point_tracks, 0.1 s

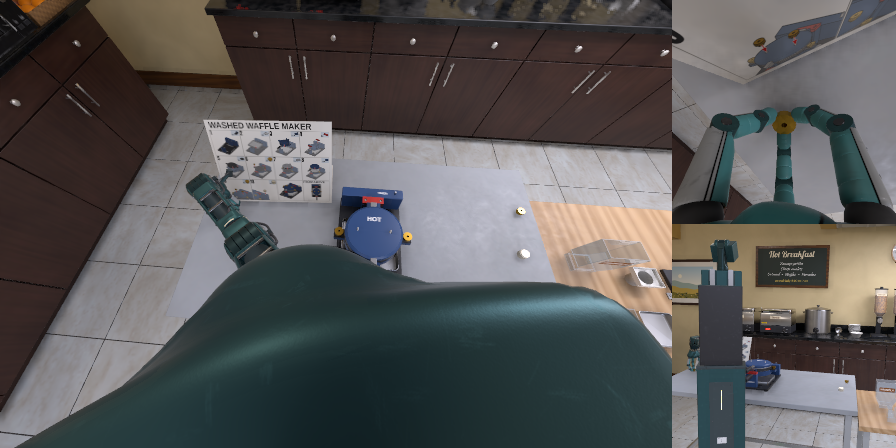R -409 -54 854, 0 43 90, 58 74 -35, 21, tips 0 -18 152, 16 9 152, -16 9 151. Base. Camera 781, 0 -43 -90
0: (212.1, 191.5, 0.745)
1: (225.4, 205.1, 0.861)
2: (229.8, 212.8, 0.847)
3: (0.000, -0.018, 0.152)
4: (0.016, 0.009, 0.152)
5: (-0.016, 0.009, 0.151)
base: (0.000, 0.000, 0.000)

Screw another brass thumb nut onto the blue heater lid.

0: (210.5, 189.7, 0.736)
1: (225.0, 205.1, 0.849)
2: (227.8, 210.0, 0.840)
3: (0.000, 0.004, 0.140)
4: (-0.012, -0.007, 0.132)
5: (0.011, -0.007, 0.132)
